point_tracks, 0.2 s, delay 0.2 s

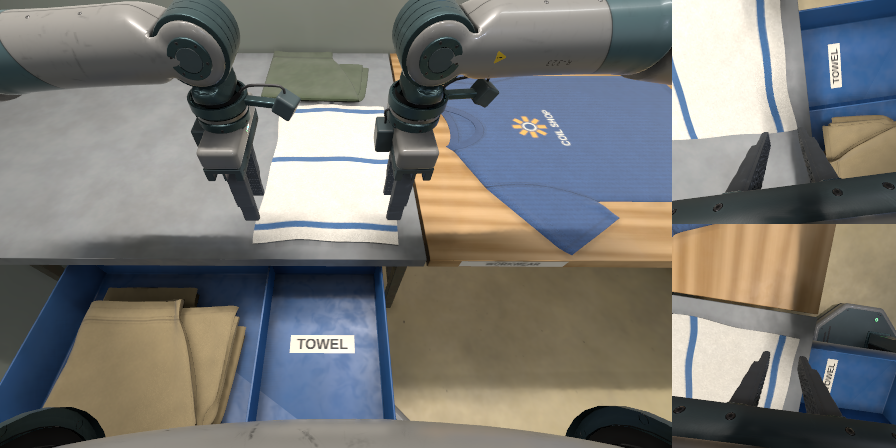R 97 -40 527, 0 57 82, 0 82 -57, 44. L -141 -39 527, 0 58 82, 0 82 -58, 44. Base. Head 0 54. Camera 1286, 0 -58 -82
0: (404.9, 145.1, 0.429)
1: (389.8, 185.8, 0.546)
2: (393.8, 214.8, 0.509)
10: (234.3, 145.6, 0.429)
11: (249.9, 215.3, 0.508)
12: (255.6, 186.4, 0.545)
base: (0.000, 0.000, 0.000)
head: (-0.002, 0.950)

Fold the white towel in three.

0: (405.0, 148.3, 0.432)
1: (390.1, 188.9, 0.548)
2: (393.8, 216.0, 0.513)
10: (235.1, 148.3, 0.433)
11: (250.6, 216.1, 0.514)
12: (255.9, 189.1, 0.548)
